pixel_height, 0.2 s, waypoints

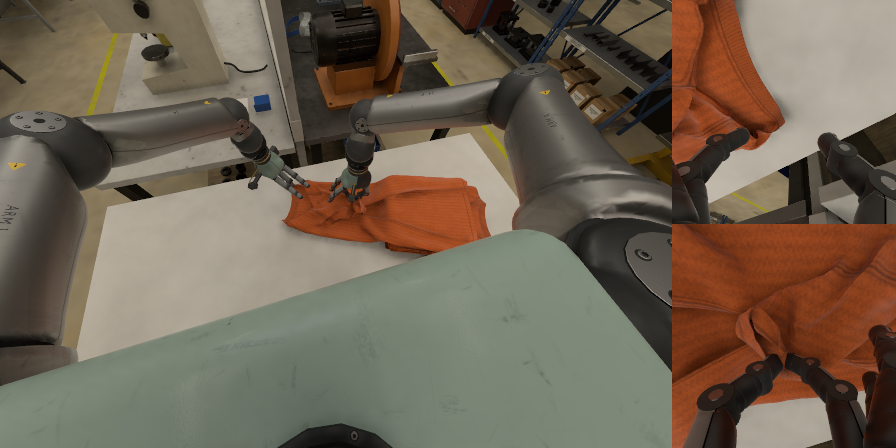R 62 661 433, -1 100 1, -99 -1 13, 0, tips 0 -9 146, 23 80 144, 0 6 149, -23 81 144. L -194 642 487, 14 98 16, -86 4 51, 61, tips 0 40 145, 23 -103 129, 0 -39 147, -23 -103 129. Base. Camera 738, 0 90 44, 100 0 0

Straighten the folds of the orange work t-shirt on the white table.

R351195095500495499501t500515493i500498500m500475486r500497501 L280180096500500500501t500501500i500500500r500500500 B500500500
